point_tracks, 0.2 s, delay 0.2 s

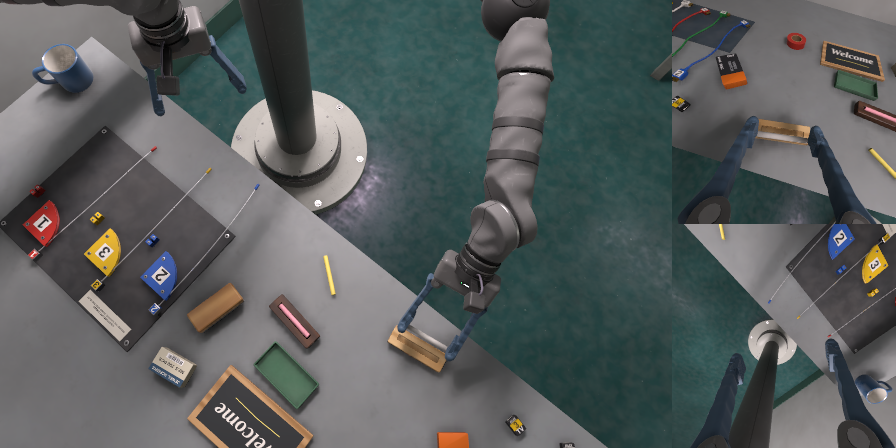R -228 -217 787, 1 31 95, -95 29 -8, 124. L 165 200 841, -36 80 48, -86 -49 16, 79. Camera 931, -1 -31 -95
0: (174.2, 45.0, 0.673)
1: (240.2, 81.5, 0.793)
2: (155.7, 104.5, 0.781)
10: (460.5, 285.7, 0.784)
11: (403.1, 320.9, 0.849)
12: (452.5, 350.1, 0.833)

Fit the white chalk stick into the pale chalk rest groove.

10: (451.3, 298.1, 0.803)
11: (396.7, 332.5, 0.868)
12: (443.3, 360.2, 0.851)
